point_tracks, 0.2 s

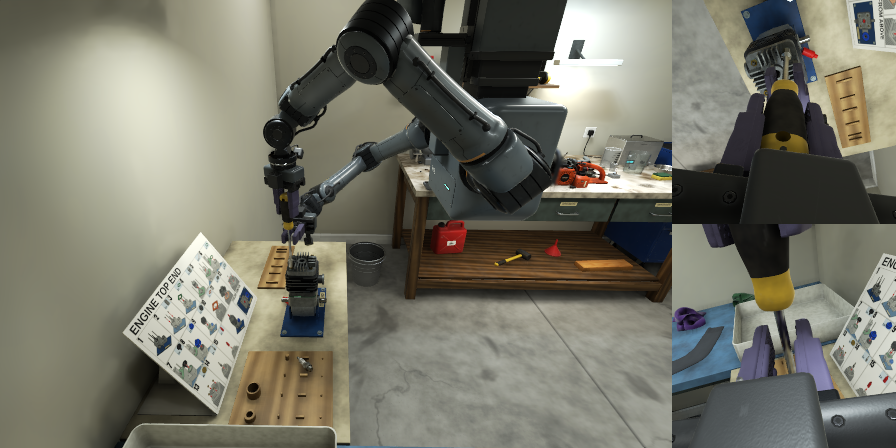R -128 39 933, -19 45 -87, -98 -9 17, 20. L -129 -36 890, 1 88 47, -86 -23 46, 33. Base. Camera 772, 0 -89 -46
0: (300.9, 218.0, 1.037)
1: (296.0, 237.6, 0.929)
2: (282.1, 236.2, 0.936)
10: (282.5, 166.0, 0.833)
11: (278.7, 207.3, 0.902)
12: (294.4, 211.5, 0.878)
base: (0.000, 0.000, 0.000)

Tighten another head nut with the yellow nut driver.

0: (300.9, 218.0, 1.037)
1: (293.7, 237.4, 0.930)
2: (284.3, 236.5, 0.935)
10: (283.8, 167.4, 0.839)
11: (282.8, 207.9, 0.910)
12: (290.3, 213.6, 0.878)
